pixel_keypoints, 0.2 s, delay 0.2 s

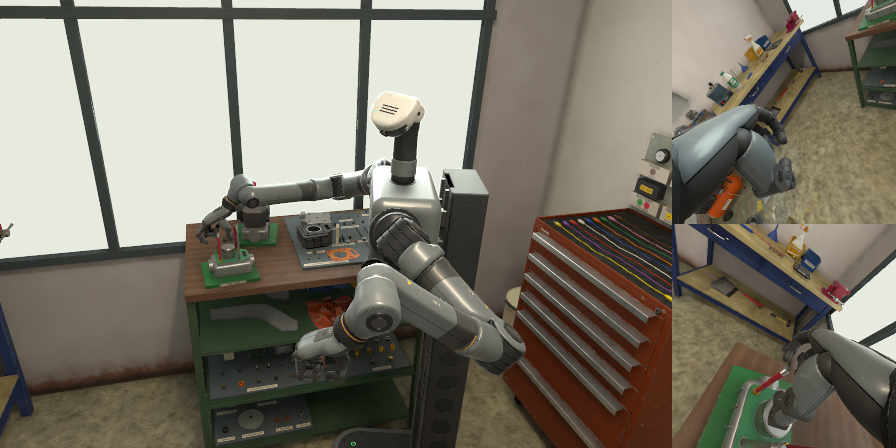R -417 65 1756, 0 93 38, -100 3 -8, 28, tips 17 16 108, 27 77 109, 6 44 74, -13 40 66. L -31 291 955, -2 90 43, 97 12 -22, 10, tips 18 -28 107, 26 -65 109, 6 -44 75, -13 -40 67. Camera 957, 2 -90 -43

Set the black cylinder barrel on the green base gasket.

R377476499385524499374525499t500503500i499498500m500500500r500500500 L483651500491730499473726501t500500500i500500500m500500500r500500500
